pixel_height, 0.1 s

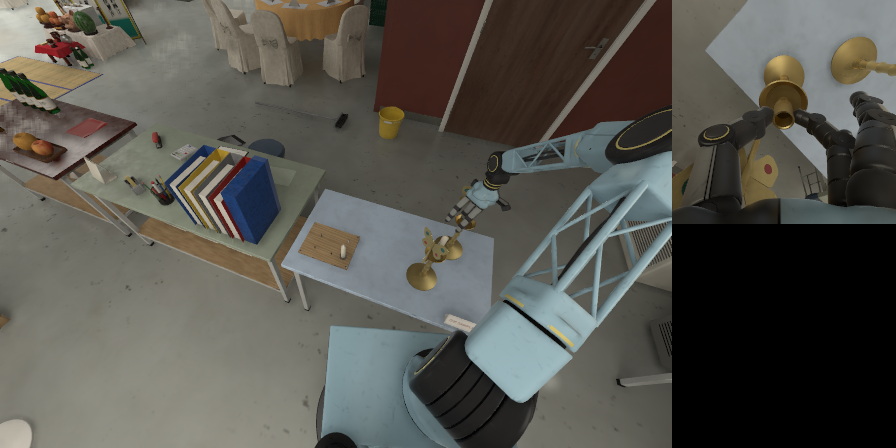R 567 857 673, 1 100 0, -88 1 -47, 22, tips 0 -25 175, 30 94 177, 0 21 178, -30 94 176. Base. Camera 1134, 0 81 59, 100 0 0

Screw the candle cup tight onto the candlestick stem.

R470214274500500500485t500515495i500501500m500476490r500500500 B500500500
